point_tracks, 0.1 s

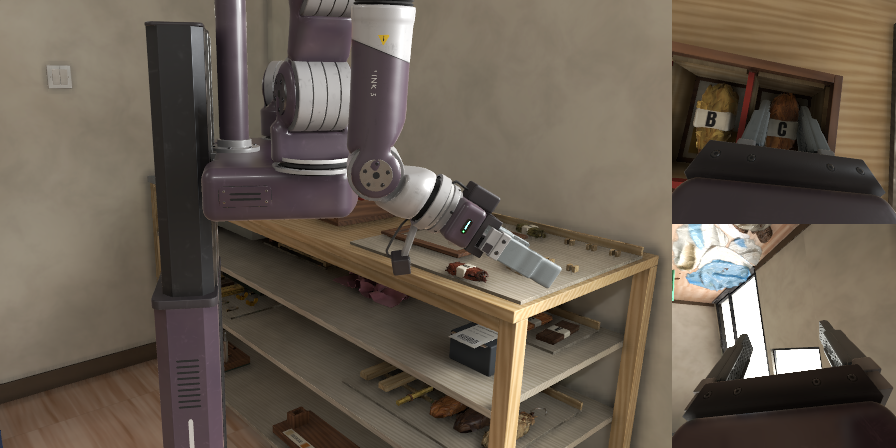R 237 44 730, 86 49 14, -3 -23 97, 94. L 146 -66 1868, 46 71 53, 59 20 -78, 39. Base. Camera 1277, 1 -97 -25
0: (446.9, 210.9, 0.713)
1: (546.1, 273.4, 0.675)
2: (513.5, 246.3, 0.786)
10: (365.2, 172.9, 1.804)
11: (387.8, 203.7, 1.845)
12: (375.5, 200.3, 1.891)
base: (0.000, 0.000, 0.000)

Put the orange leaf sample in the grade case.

0: (447.0, 210.7, 0.713)
1: (546.0, 273.4, 0.675)
2: (513.5, 246.2, 0.786)
10: (365.0, 173.0, 1.804)
11: (389.2, 204.1, 1.840)
12: (374.0, 200.0, 1.897)
